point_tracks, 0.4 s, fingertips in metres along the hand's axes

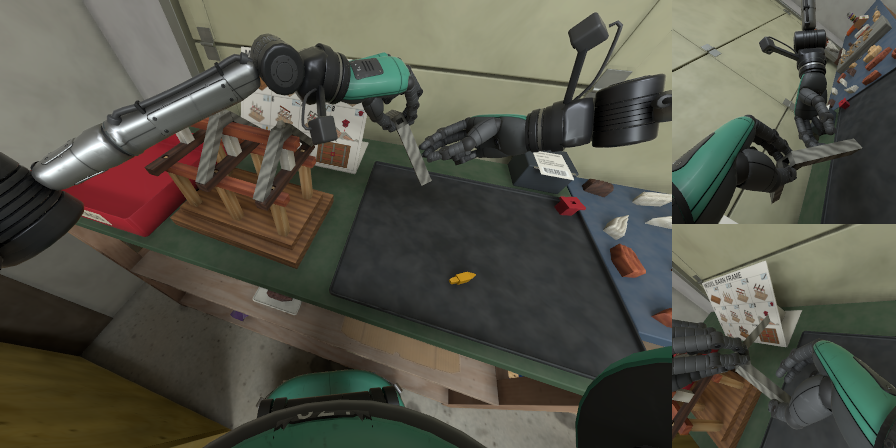R 174 -131 409, -88 36 33, 8 -56 82, 30, tips 15 24 125, 23 69 126, 6 69 125, -10 40 66, -21 39 59. L 109 -181 396, 45 20 87, -85 40 34, 15, tips 15 -35 126, 21 -65 128, 3 -65 128, -10 -40 67, -22 -39 59. Base. Camera 447, 1 -62 -78
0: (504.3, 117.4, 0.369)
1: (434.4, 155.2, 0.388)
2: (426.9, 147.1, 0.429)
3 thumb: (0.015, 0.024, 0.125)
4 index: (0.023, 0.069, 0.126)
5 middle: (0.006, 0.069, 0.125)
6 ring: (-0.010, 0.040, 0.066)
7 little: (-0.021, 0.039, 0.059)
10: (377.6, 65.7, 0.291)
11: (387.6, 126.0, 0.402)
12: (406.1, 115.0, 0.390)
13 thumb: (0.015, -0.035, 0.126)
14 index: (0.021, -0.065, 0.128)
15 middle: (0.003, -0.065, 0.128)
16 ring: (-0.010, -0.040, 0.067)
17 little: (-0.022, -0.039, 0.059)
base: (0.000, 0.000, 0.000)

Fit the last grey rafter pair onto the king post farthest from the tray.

0: (533.6, 104.4, 0.356)
1: (459.7, 144.1, 0.375)
2: (449.5, 136.9, 0.416)
3 thumb: (0.015, 0.025, 0.125)
4 index: (0.024, 0.069, 0.126)
5 middle: (0.006, 0.070, 0.125)
7 little: (-0.022, 0.039, 0.059)
10: (377.7, 65.6, 0.291)
11: (391.4, 123.8, 0.399)
12: (402.3, 117.3, 0.392)
13 thumb: (0.015, -0.055, 0.120)
14 index: (0.021, -0.056, 0.126)
15 middle: (0.004, -0.056, 0.125)
17 little: (-0.021, -0.039, 0.059)
